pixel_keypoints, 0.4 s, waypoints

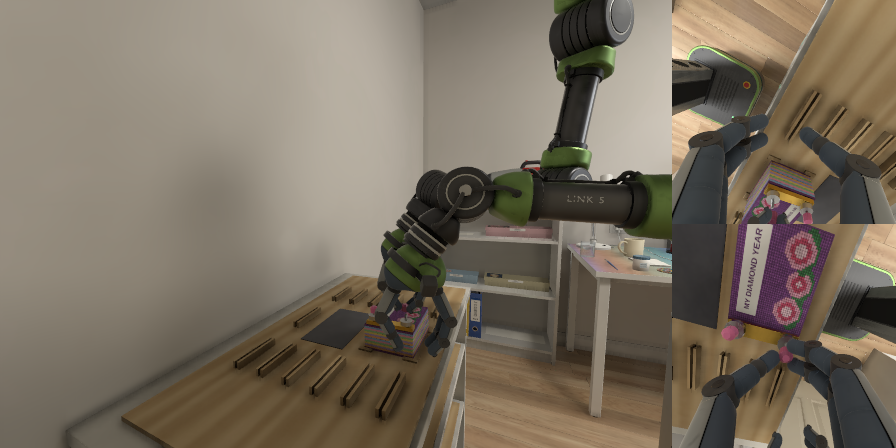R 139 162 629, 3 99 11, 99 -2 -12, 7, tips 0 -13 145, 12 12 147, -12 10 147. L 123 184 481, 3 99 12, -99 2 10, 34, tips 0 26 146, 12 -25 147, -12 -25 147. Base. Camera 357, -3 -99 -11

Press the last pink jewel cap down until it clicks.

R566533498562619500573619501t500502499i500498499m500498499 L577562500558673501596674500t500500500i500500500m500500500 B500500500
